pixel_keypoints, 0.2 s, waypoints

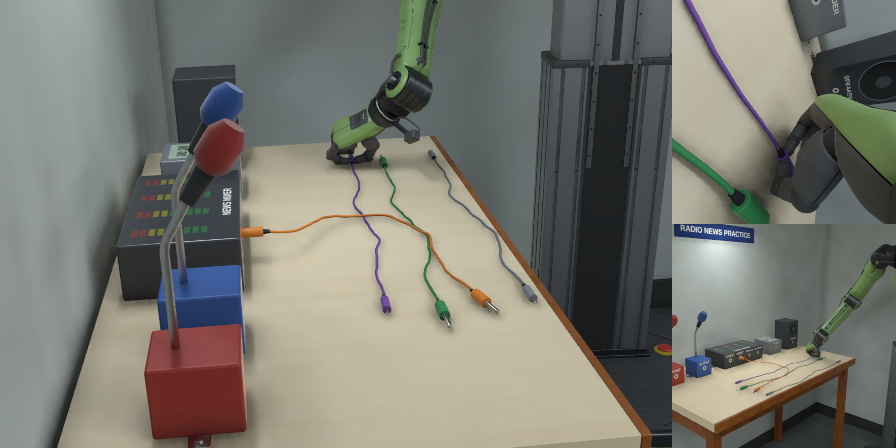R 31 -123 1777, -1 53 85, -100 6 -5, 1, tips 18 35 106, 18 57 107, 6 44 71, -10 40 63. Base. Camera 1361, -3 -92 -38

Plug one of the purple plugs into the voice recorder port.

R516351500517406500510407500t502518489i504482488m500500497r500500497 B500500500
